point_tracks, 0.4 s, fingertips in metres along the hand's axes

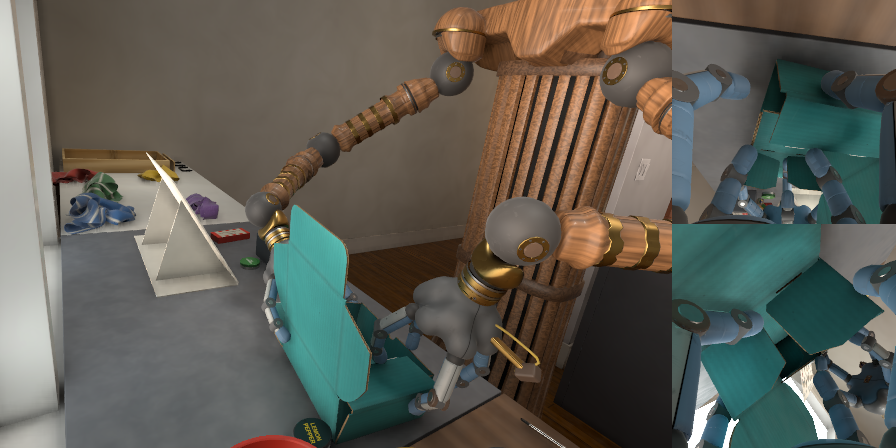R -30 189 763, 48 78 -39, 48 -61 -63, 80, tips 0 -40 178, 92 0 179, 0 60 179, -89 1 180. L 126 229 608, -34 78 52, -11 52 -85, 95, tips 0 60 180, 55 0 179, 0 -55 179, -55 -7 179. Base. Camera 1323, 11 -95 -29
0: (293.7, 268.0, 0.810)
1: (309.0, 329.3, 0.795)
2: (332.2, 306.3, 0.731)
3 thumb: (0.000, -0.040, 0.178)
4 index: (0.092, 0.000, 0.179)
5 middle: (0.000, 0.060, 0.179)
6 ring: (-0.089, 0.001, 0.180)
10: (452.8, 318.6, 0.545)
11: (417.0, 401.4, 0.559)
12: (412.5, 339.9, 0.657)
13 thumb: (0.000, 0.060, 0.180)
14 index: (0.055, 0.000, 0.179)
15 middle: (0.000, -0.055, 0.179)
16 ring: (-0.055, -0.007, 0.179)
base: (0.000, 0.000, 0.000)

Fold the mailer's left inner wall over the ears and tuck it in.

0: (293.8, 268.3, 0.810)
1: (309.3, 329.8, 0.795)
2: (333.0, 306.3, 0.731)
3 thumb: (0.000, -0.042, 0.179)
4 index: (0.094, 0.000, 0.181)
6 ring: (-0.094, 0.002, 0.181)
10: (452.4, 318.3, 0.546)
11: (416.6, 396.4, 0.566)
12: (412.2, 343.1, 0.651)
13 thumb: (0.000, 0.054, 0.178)
16 ring: (-0.054, 0.000, 0.179)
